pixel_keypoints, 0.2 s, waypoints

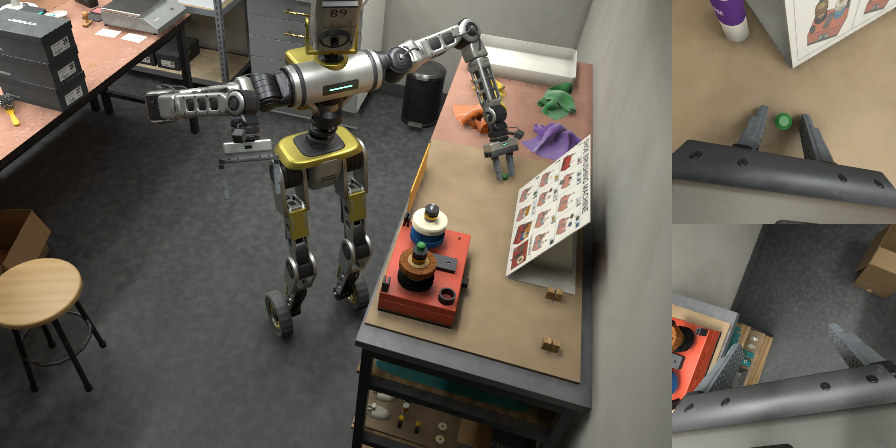R -199 -76 1383, 9 99 14, -98 11 -17, 110. L 584 -169 2005, 22 96 18, -89 28 -36, 42. Base. Camera 1232, 3 -74 -67

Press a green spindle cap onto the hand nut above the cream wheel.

R411376500 L661374500665427503670424496 B500500500
